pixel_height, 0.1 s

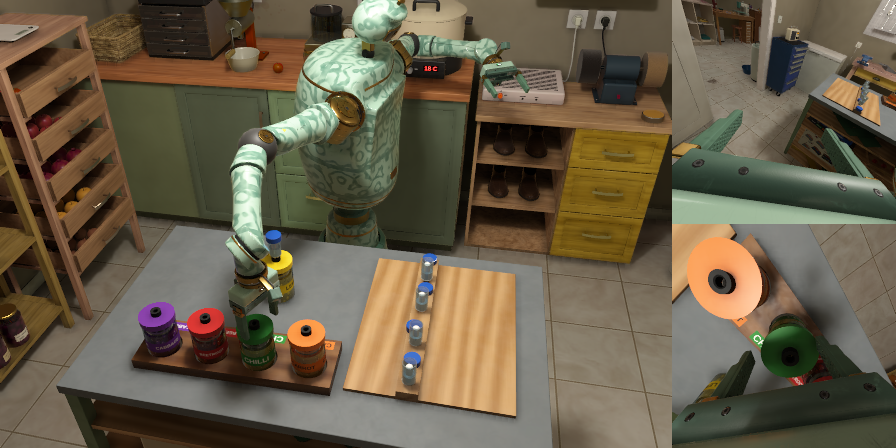R -204 976 1008, 2 100 -1, -60 0 -80, 85. L 559 858 1959, 27 34 -90, -96 -1 -30, 110. Base. Camera 1125, -2 58 82, 100 3 0

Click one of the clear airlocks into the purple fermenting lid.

R277319162495499494496 L509090266 B500500500
